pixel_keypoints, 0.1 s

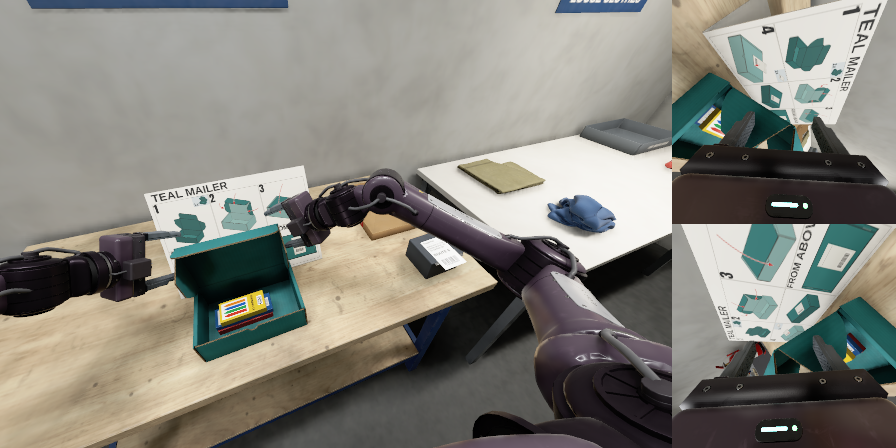R -135 10 610, -75 22 62, 46 84 27, 82. L -352 69 542, 31 -7 95, 8 -99 -10, 82. Base. Head -21 41. Camera 633, 0 -75 -66

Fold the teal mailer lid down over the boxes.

R478488501432480500453529497 L273566500337513500337578498 B500500500 E500500
